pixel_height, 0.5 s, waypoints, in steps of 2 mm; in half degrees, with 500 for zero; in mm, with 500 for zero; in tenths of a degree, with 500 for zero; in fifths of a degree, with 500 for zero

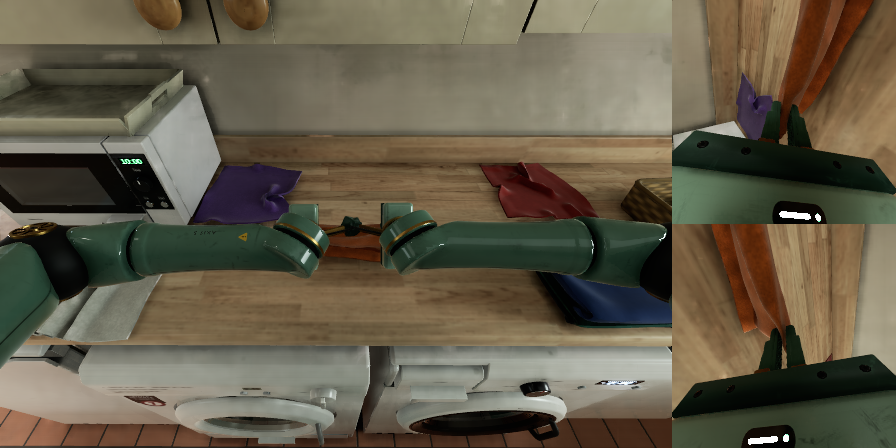R 104 428 398, -1 67 74, 0 -74 67, 8. L -55 428 397, 0 66 75, 0 75 -66, 11. Base. Head 0 46. Camera 1454, 0 72 70, 100 0 0

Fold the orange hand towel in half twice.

R386217525500500500498 L308218525500500500495 B500500500
